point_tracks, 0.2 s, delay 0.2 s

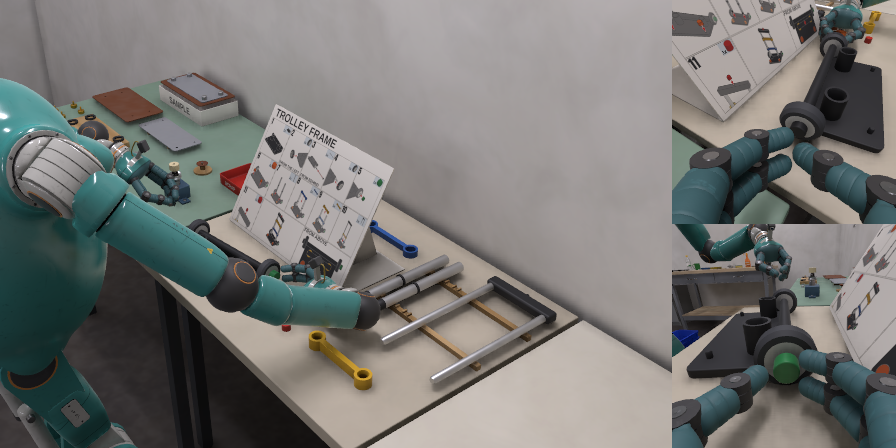R -117 114 1799, -71 -23 66, 69 -37 62, 22, tips 0 -21 145, 12 19 146, -12 19 146. L -382 -60 1986, 79 62 -3, -40 48 -78, 0, tips 0 15 142, 12 -1 145, -12 -1 146. Base. Camera 1823, -1 -86 -52
0: (319.5, 293.4, 1.720)
1: (272.1, 281.6, 1.786)
2: (286.8, 273.3, 1.812)
3: (0.000, -0.021, 0.145)
4: (0.012, 0.019, 0.146)
5: (-0.012, 0.019, 0.146)
10: (130.1, 165.4, 1.989)
11: (168.0, 199.2, 1.979)
12: (172.7, 195.3, 1.994)
13: (0.000, 0.015, 0.142)
14: (0.012, -0.001, 0.145)
15: (-0.012, -0.001, 0.146)
base: (0.000, 0.000, 0.000)

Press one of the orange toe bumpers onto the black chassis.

0: (330.2, 280.6, 1.677)
1: (279.7, 269.8, 1.741)
2: (297.6, 259.8, 1.772)
3: (0.000, -0.024, 0.145)
4: (0.012, 0.023, 0.147)
5: (-0.012, 0.023, 0.147)
10: (129.5, 162.7, 1.987)
11: (167.3, 196.6, 1.976)
12: (172.1, 192.7, 1.992)
13: (0.000, -0.013, 0.125)
14: (0.012, 0.021, 0.130)
15: (-0.012, 0.022, 0.130)
